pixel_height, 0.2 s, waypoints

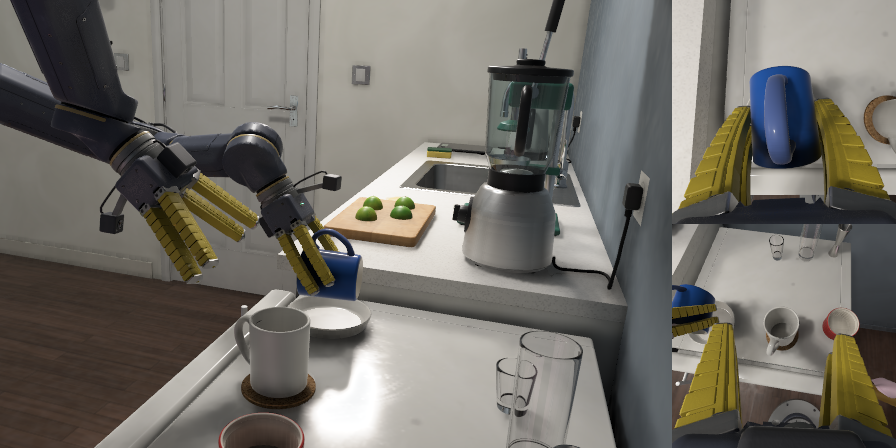R -124 248 712, 71 69 -11, -22 7 -97, 110. L 4 358 912, 55 81 -19, -20 -9 -98, 74. Camera 438, 1 28 96, 100 -4 0

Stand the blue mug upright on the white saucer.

R229251190 L329262107471470507484
